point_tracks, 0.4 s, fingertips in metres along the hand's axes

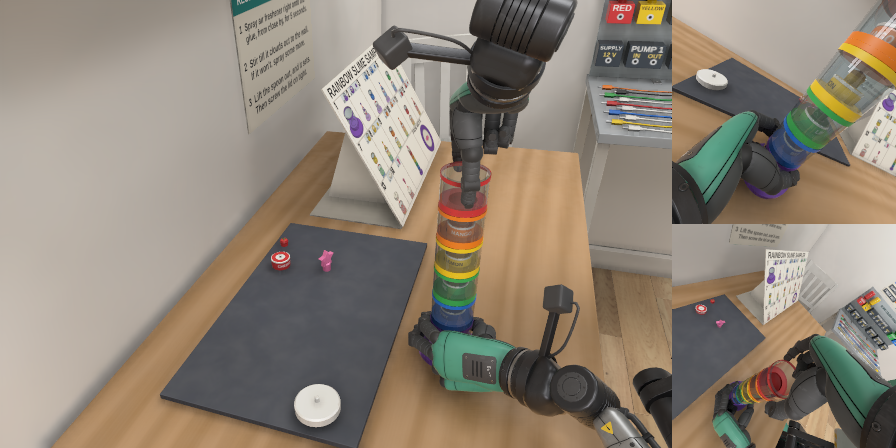R 147 -54 614, 4 85 53, 8 -53 84, 46, tips 15 5 125, 15 88 126, 6 43 74, -10 41 65, -21 39 59. L 155 138 749, 0 -18 98, 100 -6 -1, 39, tips 15 -16 124, 24 -68 125, 6 -72 125, -10 -44 55, -22 -42 51. Base. Camera 558, -4 -85 -53
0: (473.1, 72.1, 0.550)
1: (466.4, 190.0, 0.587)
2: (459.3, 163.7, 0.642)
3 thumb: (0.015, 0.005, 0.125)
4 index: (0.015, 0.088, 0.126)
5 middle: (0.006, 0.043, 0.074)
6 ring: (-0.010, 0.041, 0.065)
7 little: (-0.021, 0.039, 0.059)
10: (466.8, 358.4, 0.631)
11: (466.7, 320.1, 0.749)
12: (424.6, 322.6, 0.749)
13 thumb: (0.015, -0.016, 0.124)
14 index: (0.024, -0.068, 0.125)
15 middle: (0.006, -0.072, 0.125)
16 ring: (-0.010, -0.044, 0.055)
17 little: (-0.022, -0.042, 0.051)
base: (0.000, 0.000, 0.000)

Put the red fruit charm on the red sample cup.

0: (476.2, 41.2, 0.534)
1: (469.0, 164.5, 0.570)
2: (461.5, 139.8, 0.625)
3 thumb: (0.014, 0.005, 0.125)
6 ring: (-0.010, 0.040, 0.066)
10: (466.9, 358.7, 0.632)
11: (461.4, 320.1, 0.749)
12: (430.0, 322.1, 0.750)
13 thumb: (0.017, -0.051, 0.114)
14 index: (0.021, -0.052, 0.120)
15 middle: (0.006, -0.057, 0.119)
